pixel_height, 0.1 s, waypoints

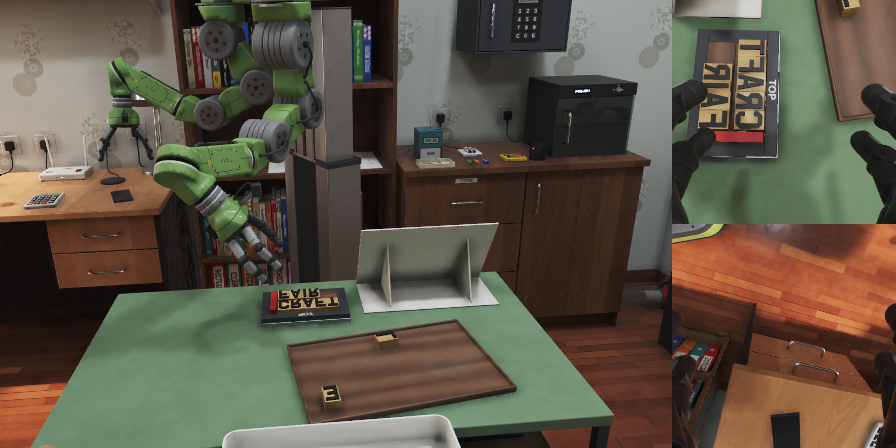R -666 412 1769, -4 99 -12, -91 -9 -40, 126, tips 18 -74 147, 18 74 147, -18 74 147, -18 -74 147. L -140 460 1054, 63 77 5, 8 0 -100, 99, tips 18 58 147, 18 -58 147, -18 -57 147, -18 58 147. Base. Camera 619, -1 35 94, 100 2 0

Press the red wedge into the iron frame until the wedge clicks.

R125155206500500500500 L269258159499500501501t500500500i500500500m500500500r500500500 B500500500
